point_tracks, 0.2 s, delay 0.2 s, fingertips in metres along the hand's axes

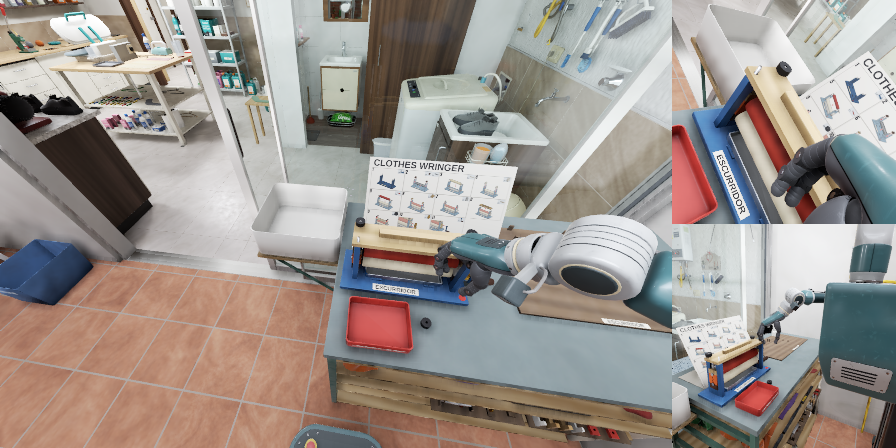R 231 109 459, 0 69 72, -44 -65 62, 37, tips 15 21 125, 24 73 125, 7 72 125, -10 40 66, -21 39 59. Base. Camera 634, 0 -70 -72
0: (480.0, 238.8, 0.373)
1: (463.8, 290.2, 0.442)
2: (442.0, 267.2, 0.477)
3 thumb: (0.015, 0.021, 0.125)
4 index: (0.024, 0.073, 0.125)
5 middle: (0.007, 0.072, 0.125)
6 ring: (-0.010, 0.040, 0.066)
7 little: (-0.021, 0.039, 0.059)
base: (0.000, 0.000, 0.000)

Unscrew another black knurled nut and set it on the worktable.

0: (451.1, 211.3, 0.391)
1: (432.2, 266.2, 0.457)
2: (428.1, 243.9, 0.496)
6 ring: (-0.010, 0.040, 0.065)
